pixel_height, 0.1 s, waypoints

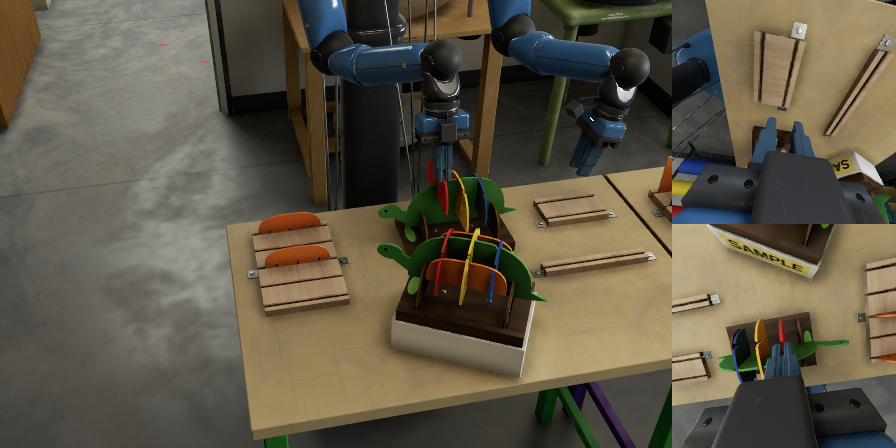R 189 833 1225, 5 97 -25, -98 0 -19, 3. L 488 875 1308, -25 97 -5, 19 0 -98, 22. Base. Camera 1017, -1 61 79, 100 2 0

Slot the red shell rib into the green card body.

R440189145500501500497 L580165142500501500500 B500500500
